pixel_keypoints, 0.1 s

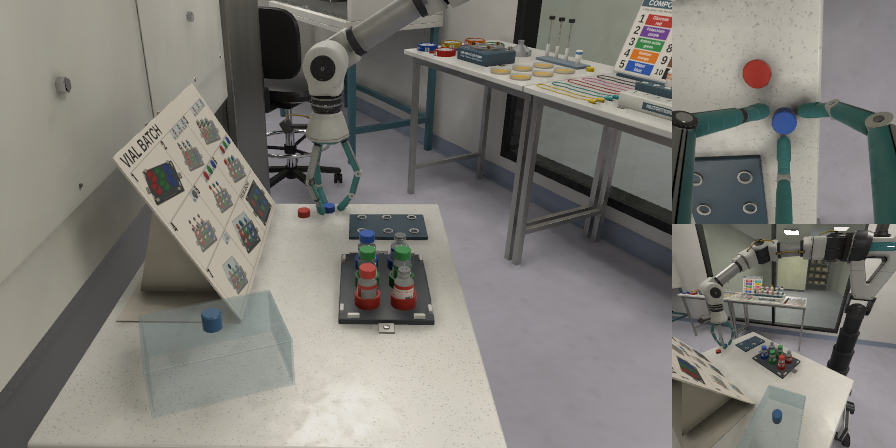R -15 -40 1250, 1 89 45, 57 -37 73, 34, tips 0 -24 200, 20 11 199, -20 11 200. Base. Camera 536, -1 -89 -45

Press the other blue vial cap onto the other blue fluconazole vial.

R491389500485476502498465498t500506500i496498500m505498500 B500500500
